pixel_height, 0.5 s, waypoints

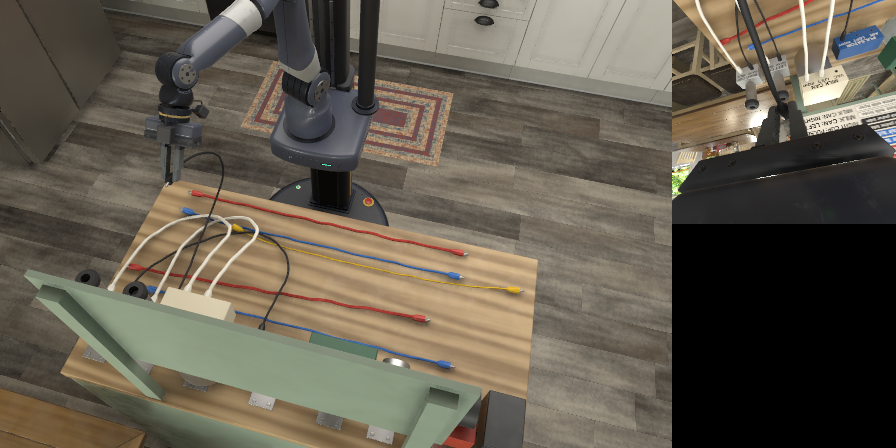R -374 936 736, -16 77 -61, 97 0 -25, 15. Base. Camera 1288, -1 84 54, 100 1 0

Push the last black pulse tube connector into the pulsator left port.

R170174352500499500485 B500579500
